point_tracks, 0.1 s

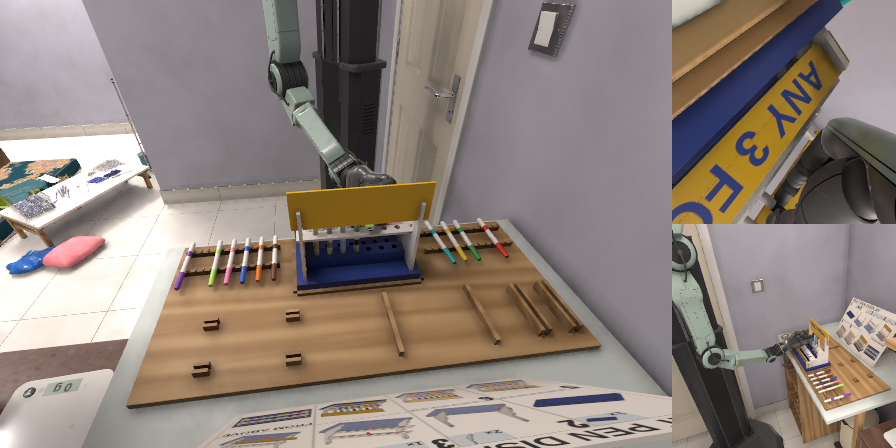R 41 -20 578, -41 33 -85, 91 18 -37, 0, tips 19 44 149, 21 71 151, 8 54 78, -13 50 69. Base. Camera 489, -1 -79 -62
0: (376.9, 195.4, 0.680)
1: (352.4, 211.4, 0.582)
2: (362.6, 213.2, 0.574)
3: (0.019, 0.044, 0.149)
4: (0.021, 0.071, 0.151)
5: (0.008, 0.054, 0.078)
6: (-0.013, 0.050, 0.069)
base: (0.000, 0.000, 0.000)

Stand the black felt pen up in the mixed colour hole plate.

0: (376.9, 195.7, 0.680)
1: (352.4, 211.6, 0.582)
2: (362.6, 213.4, 0.574)
4: (0.021, 0.072, 0.150)
